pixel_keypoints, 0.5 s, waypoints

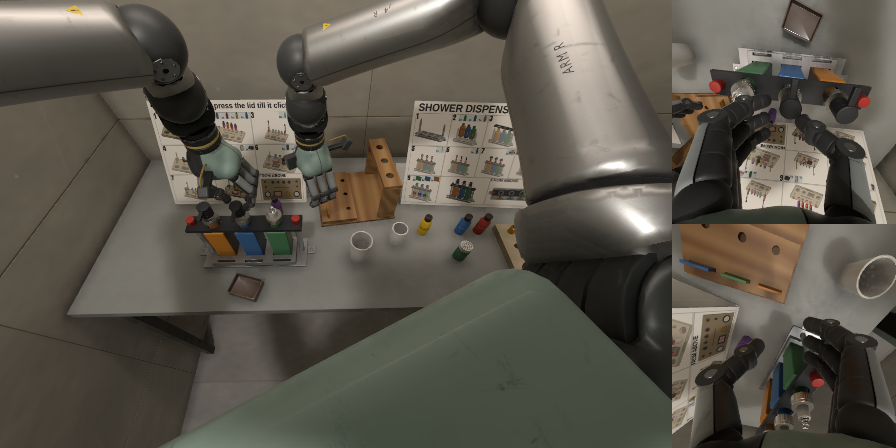R -53 -84 666, 0 58 82, 50 71 -50, 45, tips 0 -32 145, 23 30 146, 0 30 146, -23 30 147. L -215 -58 570, 4 53 84, -100 5 2, 28, tips 0 22 144, 23 -23 146, 0 -24 146, -23 -23 146. Base. Head -26 55. Camera 666, 0 -57 -82

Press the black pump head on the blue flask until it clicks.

R474392501473437498484459504t500500500i500500500m500500500r500500500 L393402523398465513423464516t500502501i500501500m500500500r500500500
